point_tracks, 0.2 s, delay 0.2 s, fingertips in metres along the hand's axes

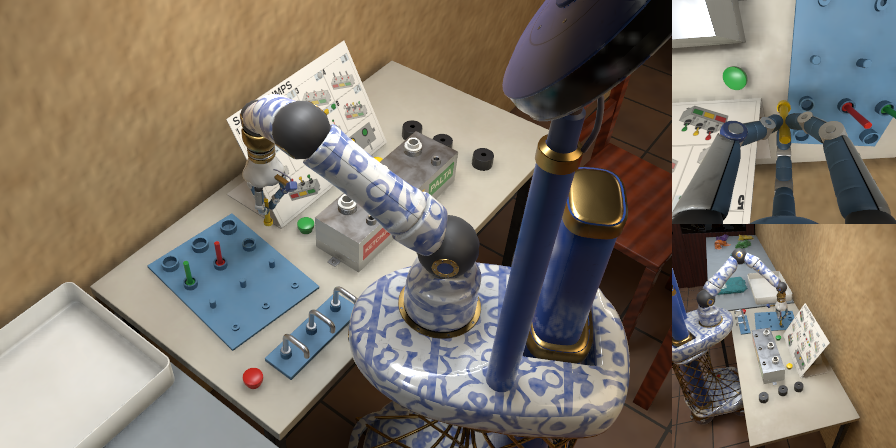R -159 -43 1748, 0 70 72, -96 21 -20, 6, tips 0 -10 146, 10 5 146, -10 6 146. Base. Camera 2153, -1 -69 -72
0: (261.8, 164.8, 1.662)
1: (271.1, 203.1, 1.751)
2: (260.1, 205.4, 1.746)
3 thumb: (0.000, -0.010, 0.146)
4 index: (0.010, 0.005, 0.146)
5 middle: (-0.010, 0.006, 0.146)
base: (0.000, 0.000, 0.000)

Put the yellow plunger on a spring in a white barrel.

0: (299.9, 138.9, 1.655)
1: (309.1, 178.3, 1.744)
2: (295.2, 180.9, 1.739)
3 thumb: (0.000, 0.009, 0.134)
4 index: (-0.015, -0.008, 0.127)
5 middle: (0.014, -0.008, 0.128)
